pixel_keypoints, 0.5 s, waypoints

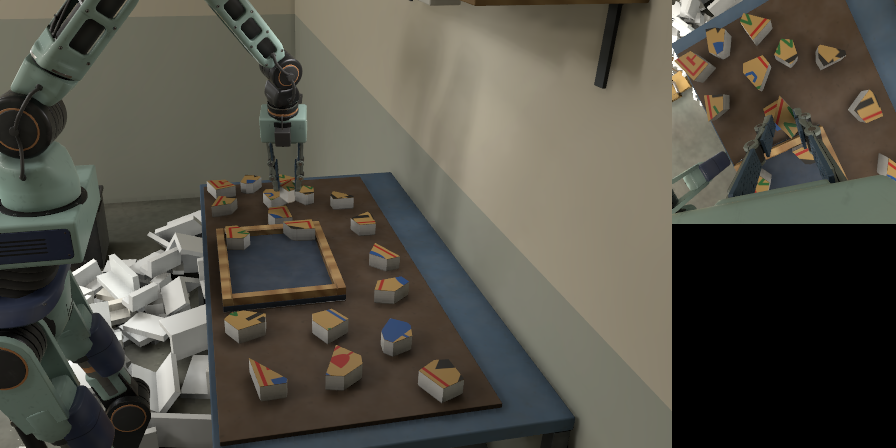R -110 -96 1471, -1 74 67, 100 0 1, 34. Base. Camera 683, 1 -90 -44

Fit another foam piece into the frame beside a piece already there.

R422404414405480405425471424 B500500500
